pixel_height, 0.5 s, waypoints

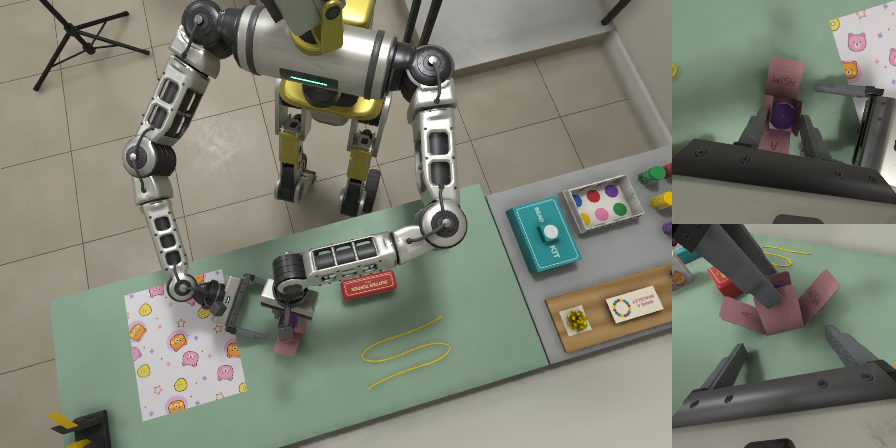R -168 923 -6, 85 47 -25, -28 -1 -96, 110. L -109 870 -20, -11 91 -39, -96 0 28, 45. Base. Camera 940, 0 97 22, 100 0 0

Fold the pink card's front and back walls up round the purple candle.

R282316018498495490501 L288316070500501500489 B500500500
